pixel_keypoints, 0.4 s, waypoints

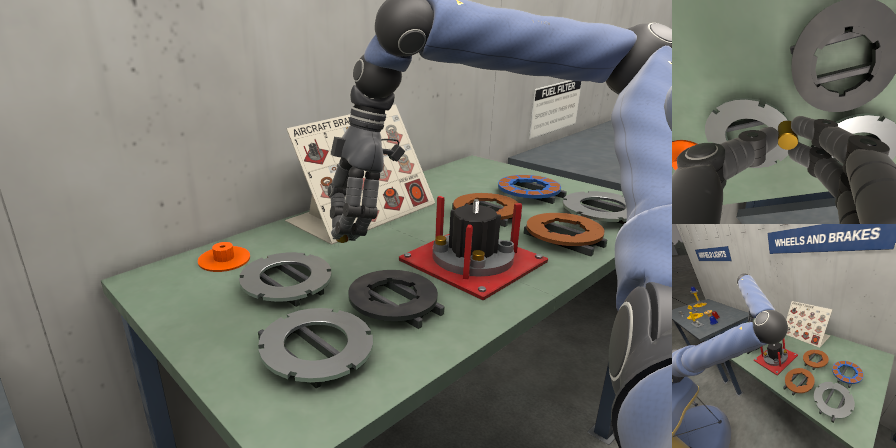R 12 2 934, -21 93 30, 36 36 -86, 10, tips 0 -16 176, 15 17 178, -15 16 178. Base. Camera 513, -4 -91 -41

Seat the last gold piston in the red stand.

R600364522581458518586463528t500511495i500491496m500492497 B500500500
